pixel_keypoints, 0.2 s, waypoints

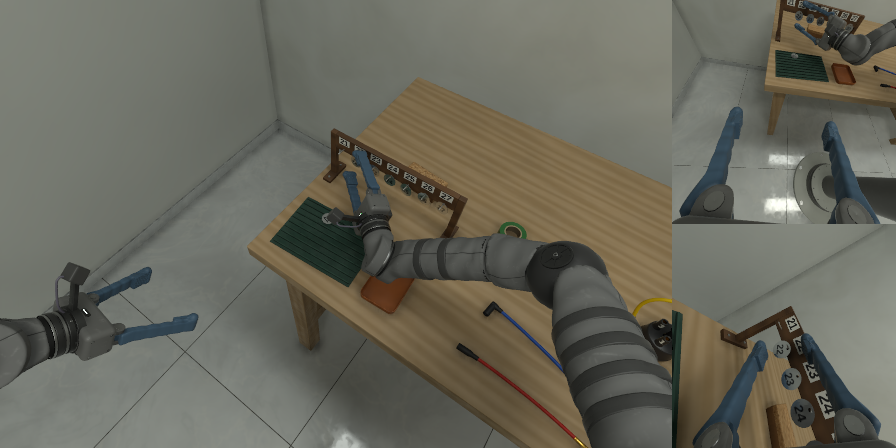R 45 -132 948, -21 -81 54, 31 -58 -75, 54. L -301 132 721, 54 -13 83, 75 52 -40, 124. Camera 829, 0 -56 -83

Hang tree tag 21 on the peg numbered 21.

R530476498
